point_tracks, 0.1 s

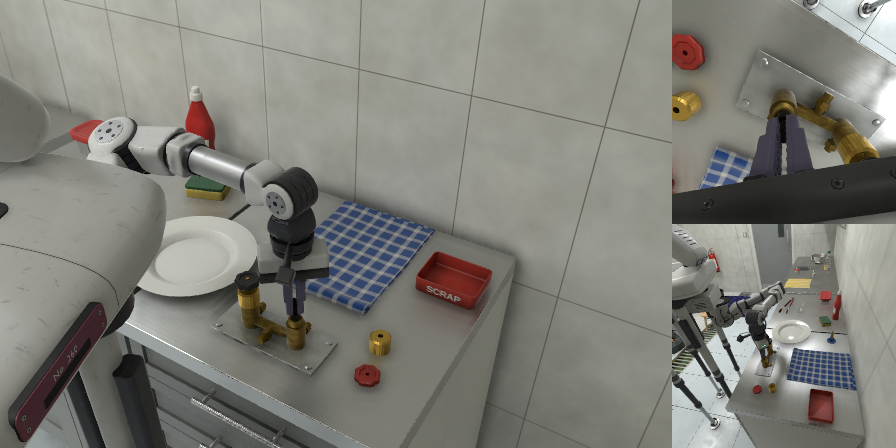R -70 138 1093, -1 82 57, -99 9 -14, 7. Base. Camera 841, 1 -82 -57
0: (291.6, 248.0, 1.025)
1: (301.6, 304.0, 1.095)
2: (285.8, 305.6, 1.091)
base: (0.000, 0.000, 0.000)

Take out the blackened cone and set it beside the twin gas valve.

0: (291.4, 233.4, 1.009)
1: (299.7, 291.3, 1.078)
2: (287.5, 292.6, 1.076)
